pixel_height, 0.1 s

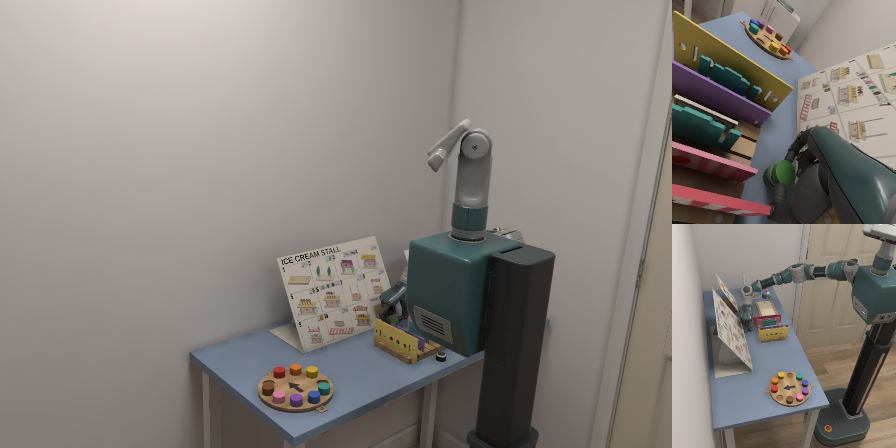R 223 886 1881, -1 100 -1, -89 -1 -45, 17, tips 18 25 107, 18 67 108, 7 45 62, -10 42 56, -22 42 51. Base. Camera 910, 1 28 96, 100 -4 0

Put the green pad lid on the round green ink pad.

R392325015500500500485t500507498i501492497m500500500r500499501l500500500 B500500500
